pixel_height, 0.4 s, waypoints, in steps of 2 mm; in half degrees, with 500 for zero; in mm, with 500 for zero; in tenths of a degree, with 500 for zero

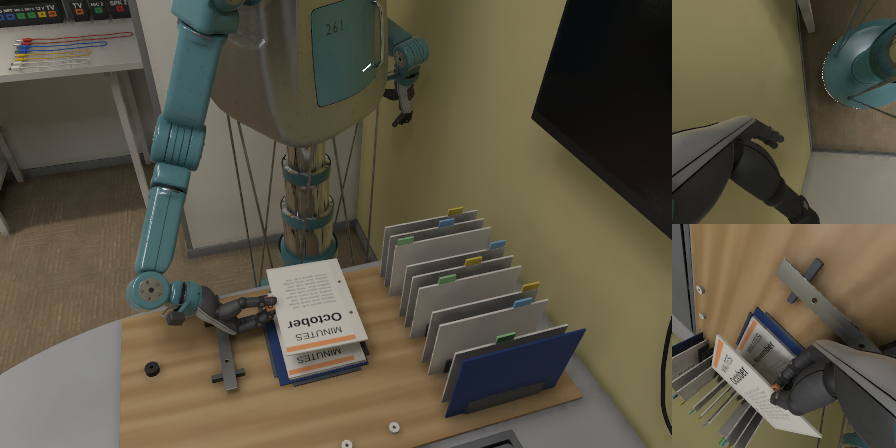R -108 751 624, 95 -18 24, 19 98 -2, 0, tips 15 39 124, 21 54 125, 4 53 125. L 152 704 1314, -53 59 61, -65 -74 15, 96, tips 15 12 123, 21 -106 124, 4 -106 125. Base. Camera 1592, 1 66 75, 100 -2 0

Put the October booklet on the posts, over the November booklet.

R270306418499497502500t500516494i500492497m500497499 L383107444 B500500500
